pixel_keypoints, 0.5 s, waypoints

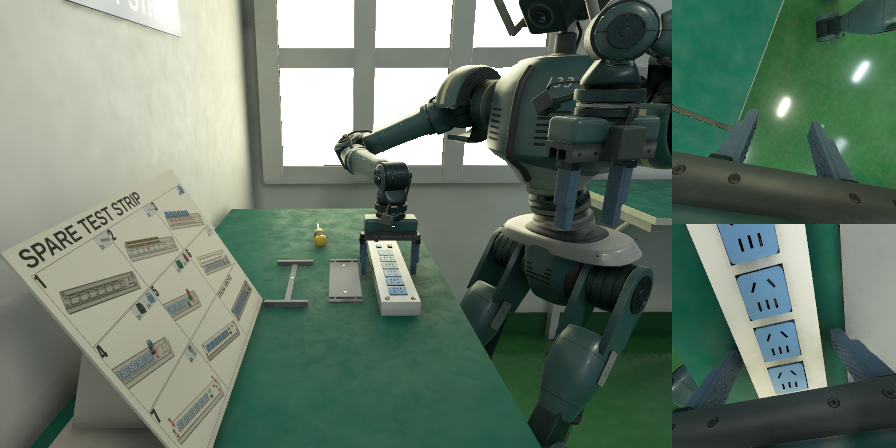R 117 99 981, 0 95 30, -100 0 -1, 100. L 310 -9 540, 1 95 31, 98 -7 19, 56. Base. Camera 402, 0 -96 -30

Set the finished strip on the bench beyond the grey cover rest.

R553488500570564500533565500 L766339500 B500500500
